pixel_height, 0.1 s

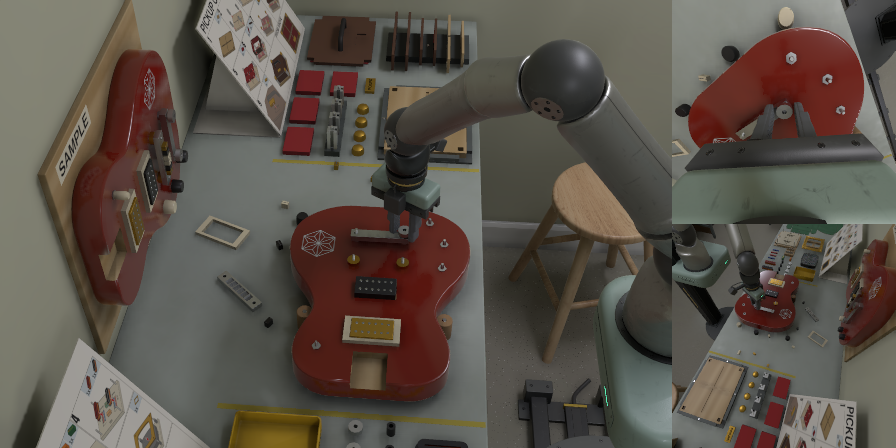R 99 1120 1111, 0 100 0, 81 0 -58, 29. Base. Camera 1207, -1 70 71, 100 2 0

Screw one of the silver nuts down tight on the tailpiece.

R403228087500446500500 B500500500
